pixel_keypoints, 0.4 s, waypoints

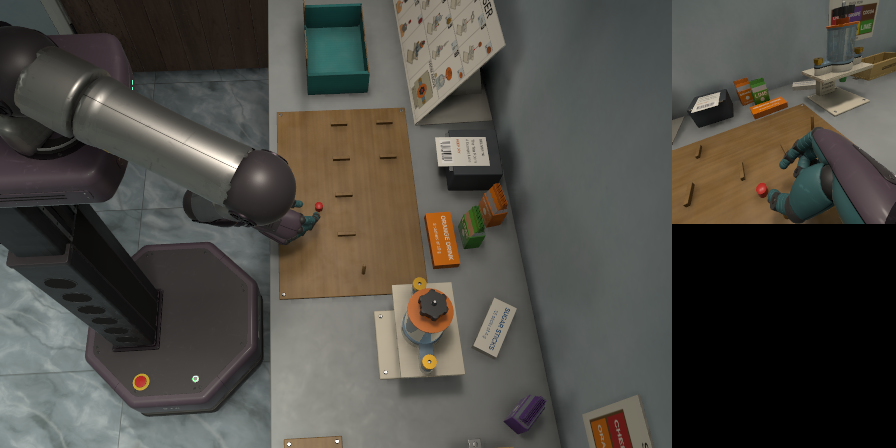R -63 -29 1238, 43 -19 88, 79 55 -27, 17, tips 15 25 124, 16 69 126, 6 43 74, -10 40 66, -22 39 59. Base. Camera 1163, 1 -44 -90

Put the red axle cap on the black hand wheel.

R456487548476467543487478545t500500500i500500500m501500500r500500500l501501500 B500500500
